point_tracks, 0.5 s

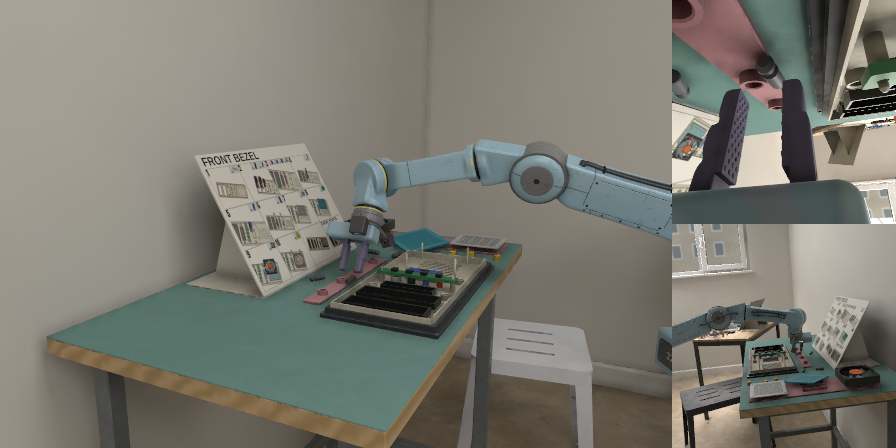R 42 86 1116, -22 94 -26, 89 9 -45, 25. Base. Camera 352, 0 -98 -21
0: (367.9, 210.2, 1.147)
1: (345.9, 263.9, 1.126)
2: (365.9, 266.6, 1.106)
base: (0.000, 0.000, 0.000)

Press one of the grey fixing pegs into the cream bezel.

0: (366.4, 218.2, 1.154)
1: (350.4, 272.6, 1.126)
2: (359.4, 273.8, 1.117)
